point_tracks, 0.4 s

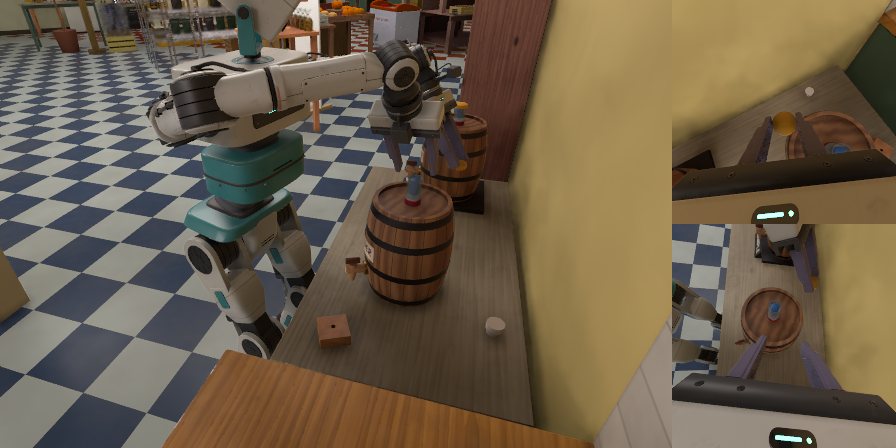R 168 -122 860, 28 50 82, 90 15 -40, 64. L 303 -159 1016, 45 88 17, -60 44 -67, 43. Base. Camera 787, -1 -84 -54
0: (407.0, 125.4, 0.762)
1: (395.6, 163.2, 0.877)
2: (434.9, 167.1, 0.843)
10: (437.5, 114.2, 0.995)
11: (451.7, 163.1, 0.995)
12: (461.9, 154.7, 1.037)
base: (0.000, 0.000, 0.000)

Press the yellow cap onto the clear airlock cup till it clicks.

0: (407.0, 125.6, 0.762)
1: (395.7, 163.4, 0.877)
2: (435.0, 167.2, 0.843)
10: (405.7, 107.7, 0.956)
11: (421.4, 157.9, 0.960)
12: (431.2, 150.9, 0.995)
